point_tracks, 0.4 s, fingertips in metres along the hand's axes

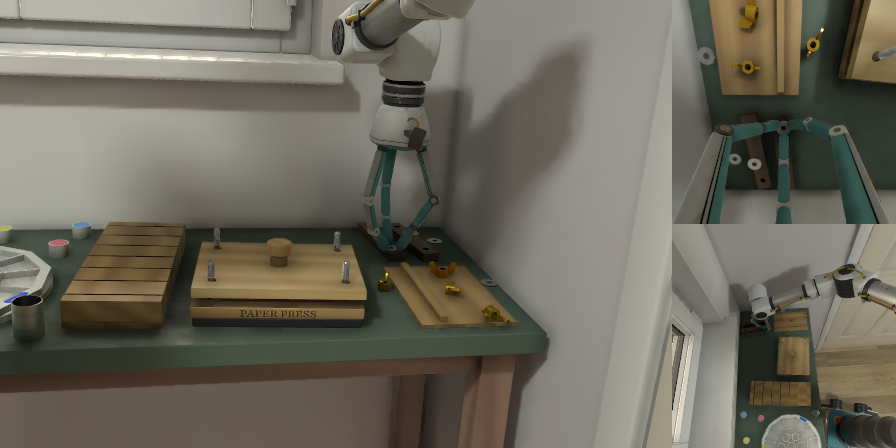R 81 25 1108, -6 95 31, -94 -15 30, 12, tips 0 -13 200, 10 5 200, -11 6 200. Base. Camera 380, 5 -95 -30
0: (396.7, 160.8, 1.071)
1: (400.7, 242.0, 1.103)
2: (379.6, 238.5, 1.113)
3 thumb: (0.000, -0.013, 0.200)
4 index: (0.010, 0.005, 0.200)
5 middle: (-0.011, 0.006, 0.200)
base: (0.000, 0.000, 0.000)

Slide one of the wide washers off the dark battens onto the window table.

0: (396.9, 162.3, 1.071)
1: (396.8, 242.8, 1.105)
2: (383.7, 240.6, 1.111)
3 thumb: (0.000, -0.007, 0.198)
4 index: (0.002, 0.001, 0.197)
5 middle: (-0.005, 0.002, 0.197)
